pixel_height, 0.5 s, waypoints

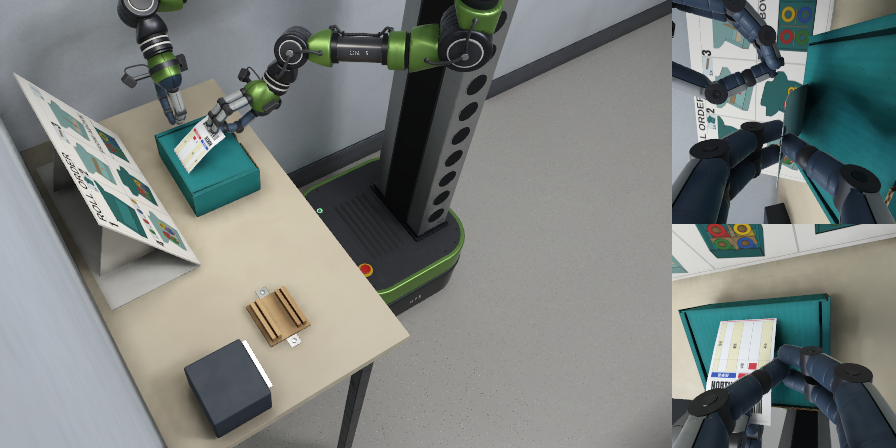R -280 1010 972, 11 98 -18, -51 21 83, 0, tips 0 -4 144, 12 4 146, -12 6 146. L -196 1017 954, -80 31 -51, 26 95 17, 0, tips 0 5 144, 12 -7 146, -12 -8 146. Base. Camera 1152, 5 82 57, 100 -6 0

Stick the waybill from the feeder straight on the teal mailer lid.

R187139122500500500501t500501500i500500500m500500500 L223134102500500500500t500493497i500510496m500510496 B500500500
